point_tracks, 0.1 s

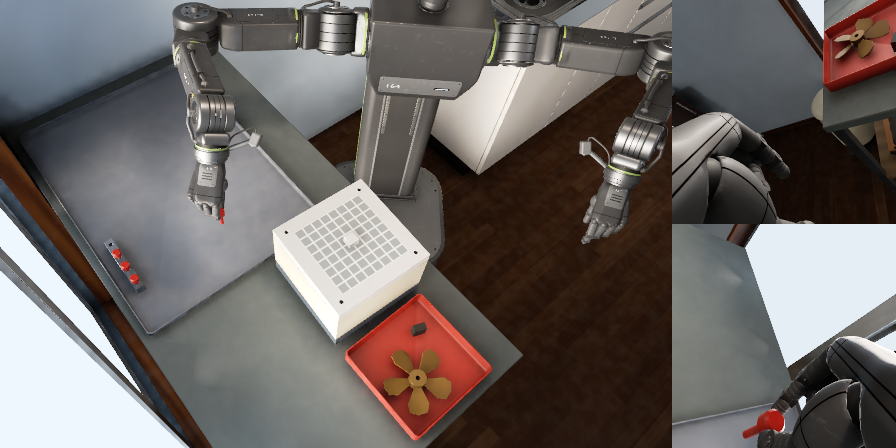R -232 -24 1089, -6 52 85, -14 84 -53, 6, tips 13 25 104, 13 50 105, 5 37 53, -8 35 47, -19 35 43. L 509 10 1118, -5 53 85, 30 -80 52, 24, tips 12 -14 104, 12 -65 105, 6 -37 62, -8 -34 55, -18 -33 50. Base. Camera 1138, 5 -52 -85
0: (209.6, 174.6, 0.987)
1: (219.6, 205.4, 1.096)
2: (216.3, 216.3, 1.082)
3: (0.013, 0.025, 0.104)
4: (0.013, 0.050, 0.105)
5: (0.005, 0.037, 0.053)
6: (-0.008, 0.035, 0.047)
7: (-0.019, 0.035, 0.043)
10: (613.5, 194.3, 1.016)
11: (586.1, 219.4, 1.129)
12: (584.7, 236.9, 1.106)
13: (0.012, -0.014, 0.104)
14: (0.012, -0.065, 0.105)
15: (0.006, -0.037, 0.062)
16: (-0.008, -0.034, 0.055)
17: (-0.018, -0.033, 0.050)
base: (0.000, 0.000, 0.000)

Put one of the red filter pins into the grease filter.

0: (244.2, 171.6, 0.968)
1: (250.3, 204.1, 1.076)
2: (249.9, 212.8, 1.065)
3: (0.014, 0.039, 0.100)
4: (0.015, 0.036, 0.100)
7: (-0.018, 0.035, 0.043)
10: (613.5, 194.3, 1.016)
11: (586.0, 219.3, 1.129)
12: (584.6, 237.0, 1.106)
13: (0.013, -0.014, 0.104)
17: (-0.017, -0.033, 0.050)
